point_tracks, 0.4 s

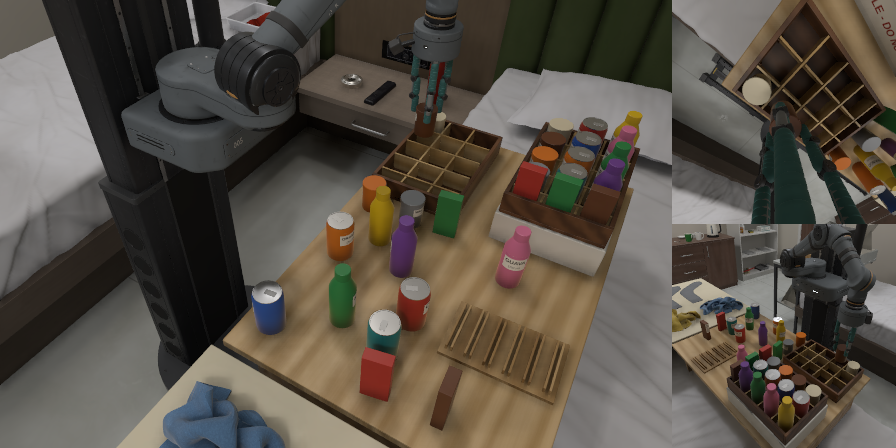R 208 -261 1211, -1 73 68, 81 40 -42, 47. Base. Camera 1562, 0 -73 -69
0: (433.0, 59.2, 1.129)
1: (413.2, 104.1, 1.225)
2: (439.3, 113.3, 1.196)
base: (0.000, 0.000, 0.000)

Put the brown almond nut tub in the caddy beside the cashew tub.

0: (433.2, 65.4, 1.139)
1: (415.2, 110.1, 1.233)
2: (437.5, 118.0, 1.208)
